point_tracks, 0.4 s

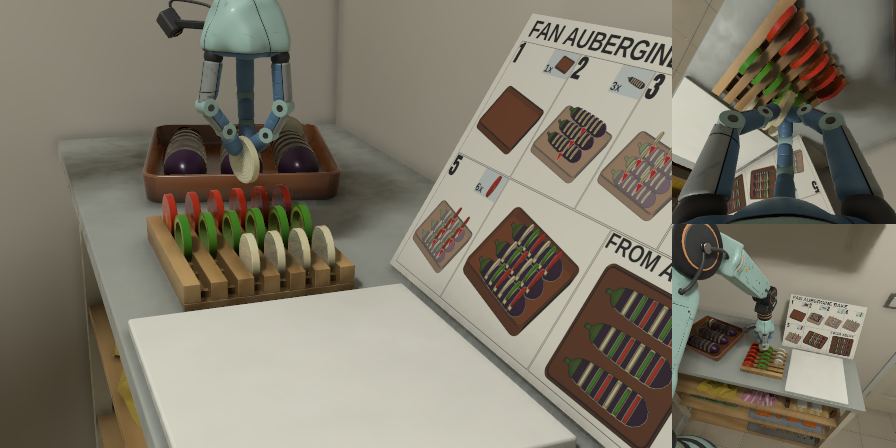R -94 -87 897, -3 95 31, 79 -17 59, 4, tips 0 -13 146, 7 6 145, -6 6 145. Base. Camera 346, 2 -94 -33
0: (245.3, 21.9, 0.859)
1: (235.3, 140.7, 0.889)
2: (255.1, 138.1, 0.904)
3: (0.000, -0.013, 0.146)
4: (0.007, 0.006, 0.145)
5: (-0.006, 0.006, 0.145)
base: (0.000, 0.000, 0.000)

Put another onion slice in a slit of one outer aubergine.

0: (265.8, 13.1, 0.957)
1: (258.5, 120.8, 0.984)
2: (269.2, 118.5, 1.000)
3: (0.000, -0.005, 0.143)
4: (0.001, 0.000, 0.141)
5: (0.001, -0.002, 0.140)
